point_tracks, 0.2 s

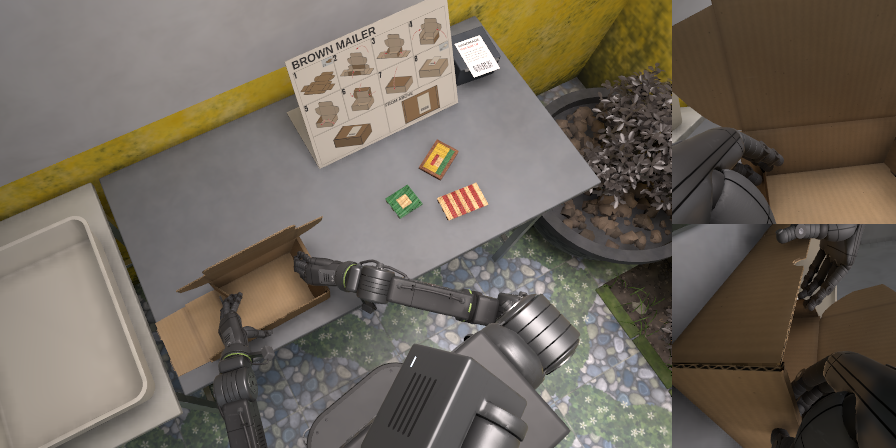R -50 92 1263, -22 -33 92, -97 16 -17, 12, tips 10 36 99, 18 60 105, 3 62 104, -11 71 102, -23 70 93. L -186 199 1223, 37 -22 90, 67 73 -9, 81, tips 13 18 100, 17 -89 104, 5 -93 104, -11 -87 102, -23 -85 87. Base. Camera 2050, 0 -36 -93
0: (323.3, 285.7, 1.153)
1: (319.9, 261.6, 1.266)
2: (306.3, 264.0, 1.261)
3: (0.010, 0.036, 0.099)
4: (0.018, 0.060, 0.105)
5: (0.003, 0.062, 0.104)
6: (-0.011, 0.071, 0.102)
7: (-0.023, 0.070, 0.093)
10: (221.8, 333.9, 1.114)
11: (266.4, 329.2, 1.218)
12: (236.7, 295.4, 1.227)
13: (0.013, 0.018, 0.100)
14: (0.017, -0.089, 0.104)
15: (0.005, -0.093, 0.104)
16: (-0.011, -0.087, 0.102)
17: (-0.023, -0.085, 0.087)
base: (0.000, 0.000, 0.000)

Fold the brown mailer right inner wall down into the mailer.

0: (322.7, 286.2, 1.164)
1: (318.1, 262.2, 1.276)
2: (309.8, 264.5, 1.274)
3: (0.017, 0.056, 0.090)
4: (0.017, 0.032, 0.094)
5: (0.004, 0.046, 0.100)
6: (-0.011, 0.056, 0.102)
7: (-0.024, 0.058, 0.092)
10: (221.7, 333.9, 1.114)
11: (266.5, 329.3, 1.218)
12: (236.7, 295.5, 1.228)
13: (0.013, 0.016, 0.101)
14: (0.017, -0.087, 0.105)
15: (0.003, -0.090, 0.105)
16: (-0.010, -0.084, 0.102)
17: (-0.023, -0.083, 0.088)
